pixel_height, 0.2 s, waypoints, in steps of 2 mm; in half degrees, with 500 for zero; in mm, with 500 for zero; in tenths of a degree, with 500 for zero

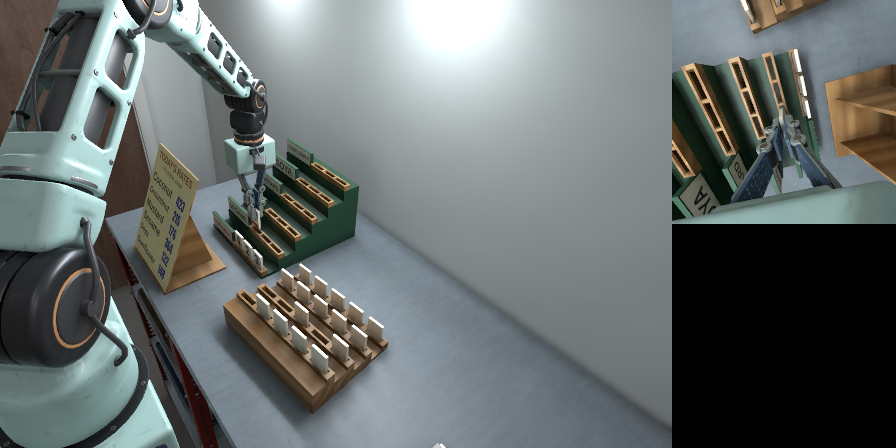R -172 551 811, 0 100 0, -78 0 -63, 5. Base. Camera 1511, 3 58 81, 100 -5 0

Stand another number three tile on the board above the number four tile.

R254215472500500500495 B500500500
